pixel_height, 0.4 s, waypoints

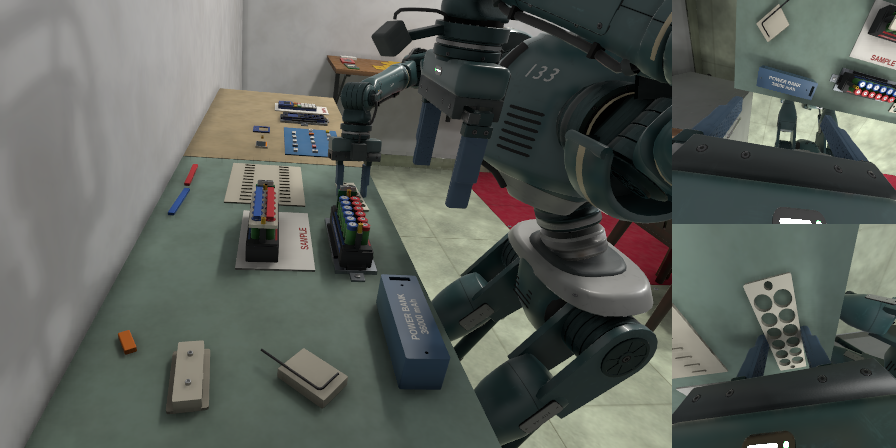R 80 403 947, 5 98 -20, 98 -1 20, 45. L 132 166 466, 0 100 0, -12 0 99, 110. Base. Camera 417, 5 46 89, 99 -11 0

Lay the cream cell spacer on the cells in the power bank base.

R352177050500500500491
